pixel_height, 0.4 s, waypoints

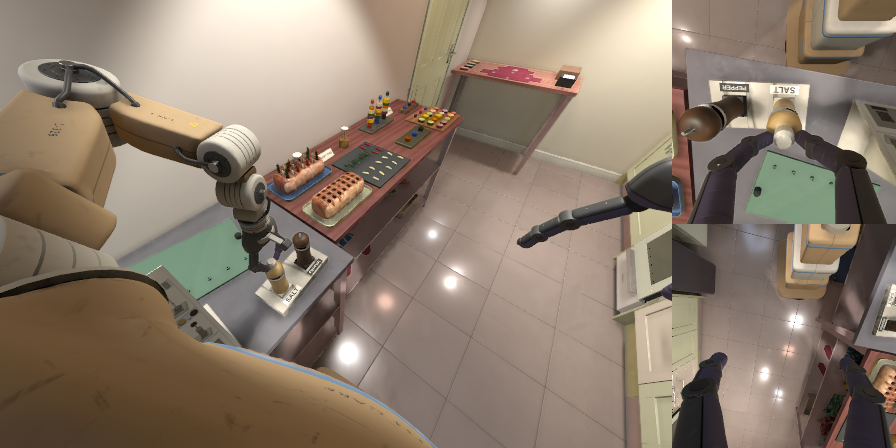R 324 240 149, 0 100 0, -87 0 50, 126, tips 0 -74 146, 0 74 147. L -168 497 313, 0 100 0, -47 0 -88, 23, tips 0 20 146, 0 -19 147. Base. Head 30 48. Camera 678, 0 75 67, 100 0 0

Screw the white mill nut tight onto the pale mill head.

R597262438500500500500 L270260181501494500482t500492497i500513495 B500500499
